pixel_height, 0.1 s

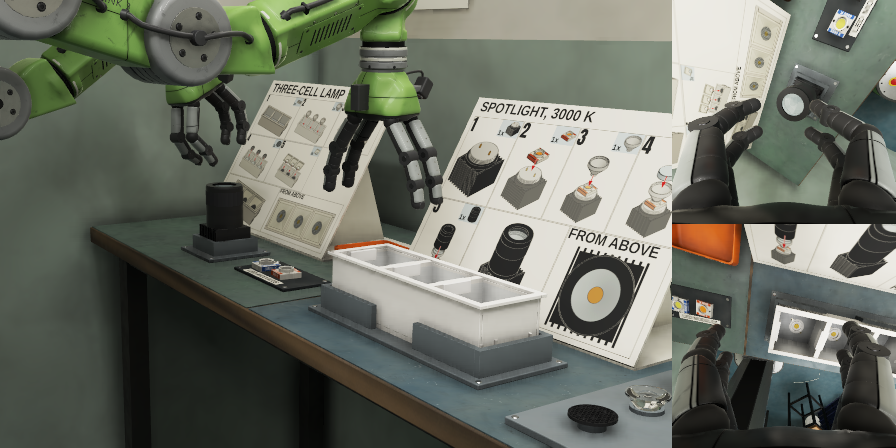R 60 185 1170, 1 100 5, 73 3 -68, 126, tips 18 -74 147, 18 74 147, -18 74 147, -18 -74 147. L -185 171 1474, 31 92 25, -55 39 -74, 54, tips 18 36 146, 18 -34 146, -18 -34 146, -18 34 146. Camera 346, 0 20 98, 100 -1 0

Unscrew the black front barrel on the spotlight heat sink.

R380187161500500500500 L219151167496514509507t500502501i500495500m500495500r500505500
